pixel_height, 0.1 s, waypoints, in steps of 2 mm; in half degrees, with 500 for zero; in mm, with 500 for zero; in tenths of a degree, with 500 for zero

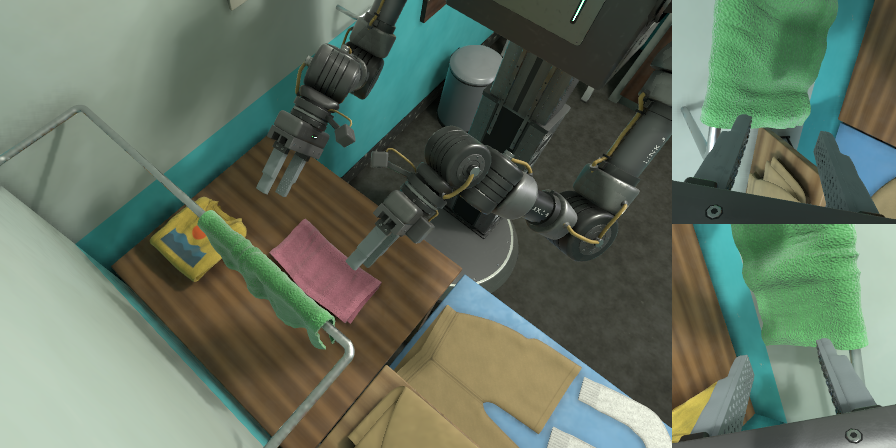R -118 655 411, -48 54 -69, -37 -84 -40, 52. L 28 654 276, -65 54 -53, 37 84 40, 52. Base. Camera 1882, -2 89 46, 100 2 0

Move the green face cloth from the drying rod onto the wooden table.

R266185623500501500500 L356260624500500501500 B500500500
